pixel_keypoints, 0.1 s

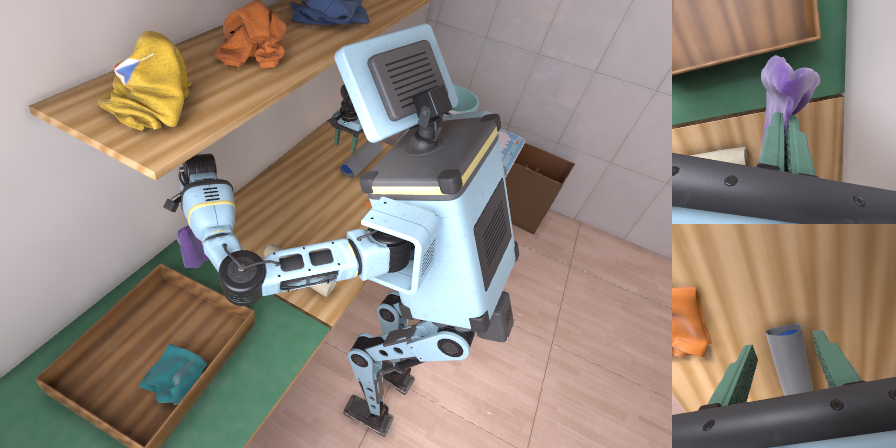R 34 -294 1726, -10 71 69, -85 -42 31, 59. L -377 2 1259, -24 65 73, -59 -69 42, 3. Base. Camera 1149, 10 -71 -69

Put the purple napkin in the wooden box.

R512340500 L352461486350504485353509489
